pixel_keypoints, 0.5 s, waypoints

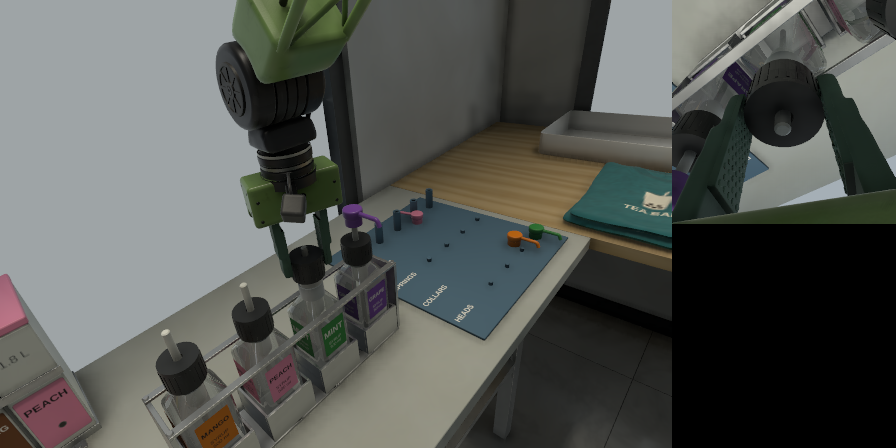R -39 57 535, 13 86 49, -91 29 -29, 45. Base. Camera 500, -13 -86 -49

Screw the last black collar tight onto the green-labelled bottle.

R459466523492571518454591523 B500500500
